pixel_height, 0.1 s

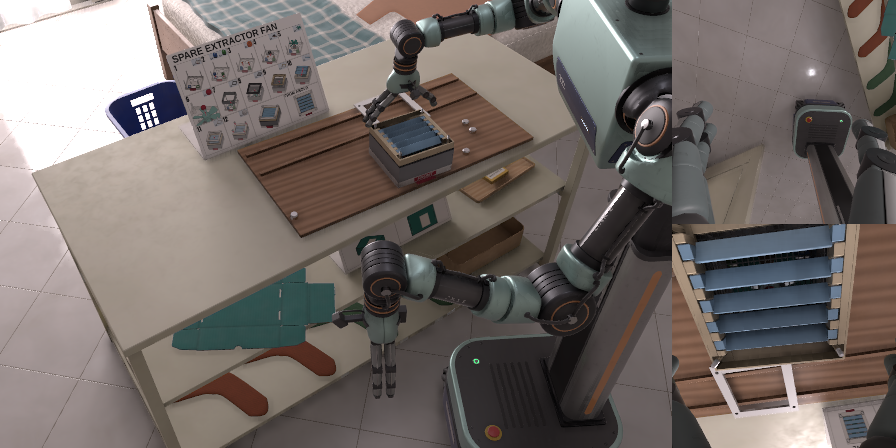R 153 1071 1453, -2 100 2, -92 -1 -39, 126, tips 0 -100 128, 12 100 131, -12 97 132. L 59 1021 669, 0 100 0, -6 0 100, 126, tips 0 75 145, 12 -74 147, -12 -74 147. Base. Camera 1214, -1 71 70, 100 2 0

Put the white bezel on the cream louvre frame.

R388105140499497500500t500499499i500501500m500503498 L378353193500500500500 B500500500
